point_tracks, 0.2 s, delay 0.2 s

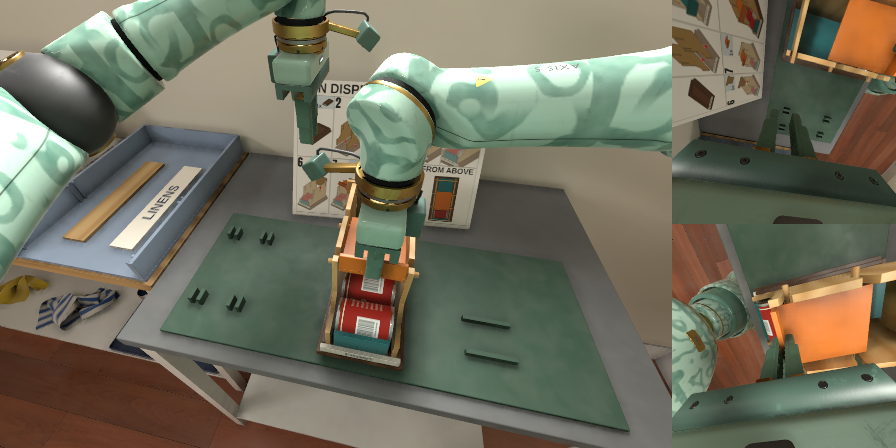R 52 57 397, -2 74 67, 20 -65 73, 5. L -44 -148 468, 0 68 73, -20 72 -67, 17. Base. Camera 507, 0 -69 -73
0: (384.8, 193.5, 0.317)
1: (372.1, 272.3, 0.388)
2: (374.1, 258.4, 0.407)
10: (301.6, 46.2, 0.380)
11: (304.6, 136.6, 0.455)
12: (310.7, 124.7, 0.480)
base: (0.000, 0.000, 0.000)

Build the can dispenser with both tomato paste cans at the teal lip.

0: (383.8, 200.6, 0.324)
1: (371.7, 275.2, 0.397)
2: (373.2, 264.1, 0.412)
10: (301.7, 46.4, 0.380)
11: (304.7, 136.7, 0.455)
12: (310.8, 124.9, 0.480)
